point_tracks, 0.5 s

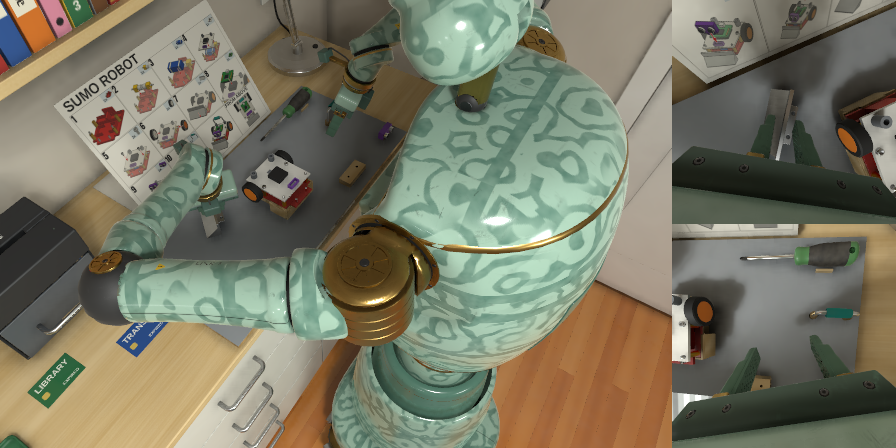R 2 -240 1155, -32 47 82, 31 -77 56, 70. L -260 -36 1057, -12 28 95, 94 -28 20, 26. Base. Camera 897, 1 -58 -82
0: (354.6, 82.0, 1.056)
1: (329.8, 131.5, 1.130)
2: (341.8, 105.8, 1.180)
10: (203.9, 185.7, 0.943)
11: (221.7, 202.7, 1.062)
12: (200.2, 208.7, 1.052)
base: (0.000, 0.000, 0.000)

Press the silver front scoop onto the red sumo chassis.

0: (354.7, 82.0, 1.056)
1: (329.9, 131.6, 1.130)
2: (341.9, 105.8, 1.180)
10: (204.0, 186.3, 0.945)
11: (215.8, 204.9, 1.061)
12: (206.4, 207.5, 1.057)
